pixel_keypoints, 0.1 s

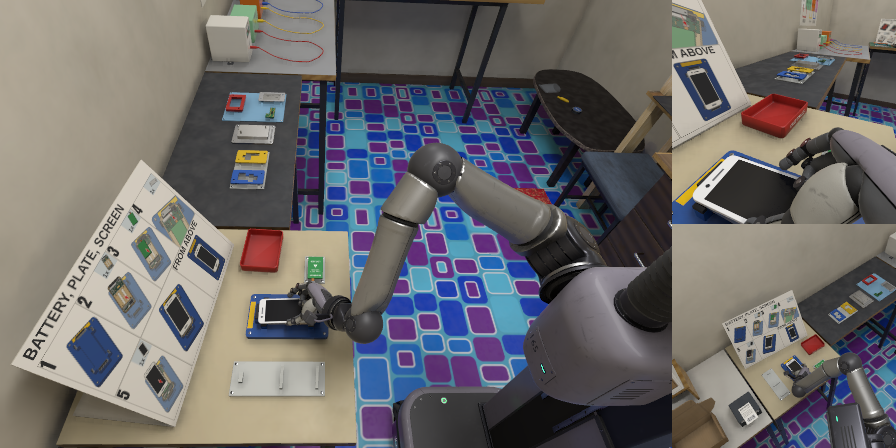R -95 178 839, -74 46 48, -5 -76 64, 34, tips 12 7 105, 13 72 105, 5 37 62, -8 34 56. Base. Camera 802, 4 -65 -76

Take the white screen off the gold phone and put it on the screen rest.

R495591503454639505454609500t500500500i500500500m500500500r500500500 B500500500
